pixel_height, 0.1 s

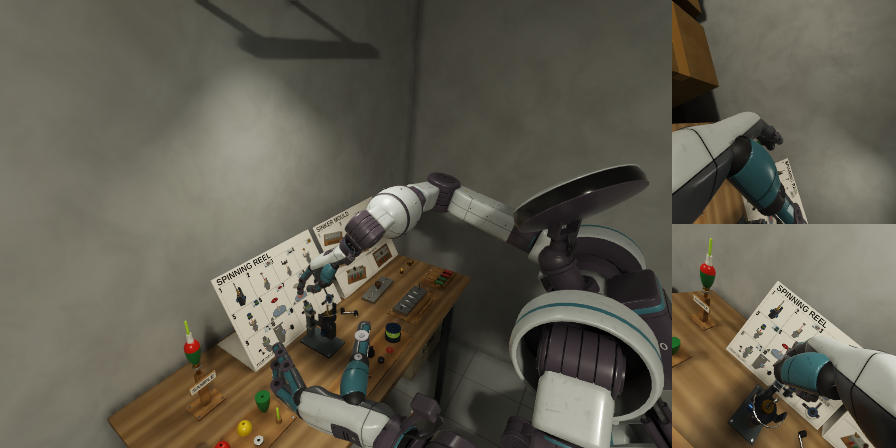R -43 617 860, 2 100 -1, -89 2 45, 0, tips 48 100 118, 41 140 147, 7 49 92. L -33 408 436, -14 -12 98, 97 -24 11, 119, tips 21 14 152, 30 -130 154, 6 -130 154. Base. Camera 817, -1 41 91, 100 3 0

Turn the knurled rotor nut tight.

R326293200t496498498i499496502m500499492 Lt500500500i500500500m500500500 B500500500
